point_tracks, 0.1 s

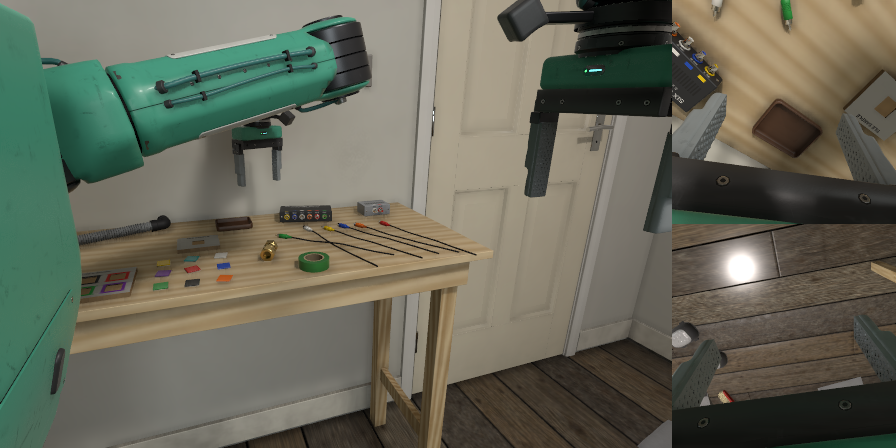R 227 -23 356, 0 95 30, -33 -29 90, 110. L -182 -109 946, -1 95 30, -68 21 -70, 91. Camera 324, 0 -95 -31
0: (618.2, 52.3, 0.319)
1: (667.2, 217.2, 0.297)
2: (531.9, 182.9, 0.414)
10: (256.2, 125.5, 0.910)
11: (238.9, 180.4, 0.908)
12: (276.9, 174.2, 0.985)

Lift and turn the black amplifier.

0: (618.3, 52.1, 0.319)
1: (667.2, 217.2, 0.297)
2: (531.9, 182.8, 0.414)
10: (269.9, 128.9, 0.925)
11: (249.2, 181.3, 0.941)
12: (294.0, 178.0, 0.982)
